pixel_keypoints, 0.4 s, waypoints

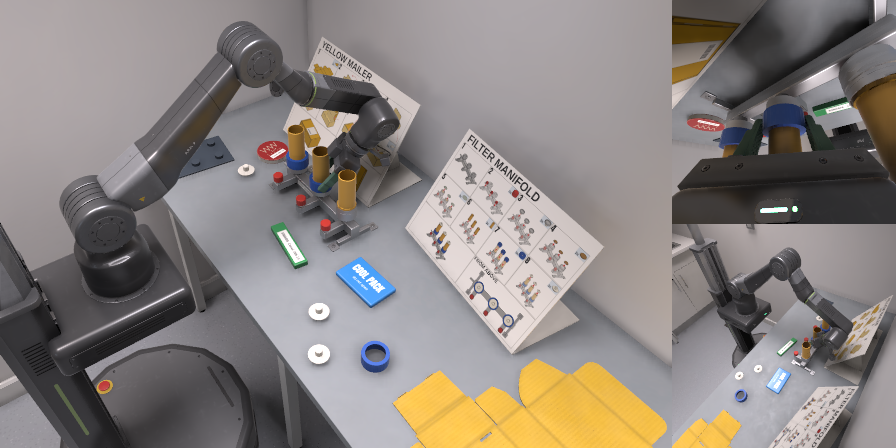R -33 -115 1509, -61 58 54, 5 71 -70, 58. Base. Camera 1087, 0 -70 -71

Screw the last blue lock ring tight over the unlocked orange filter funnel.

R515386500486414503487449497 B500500500
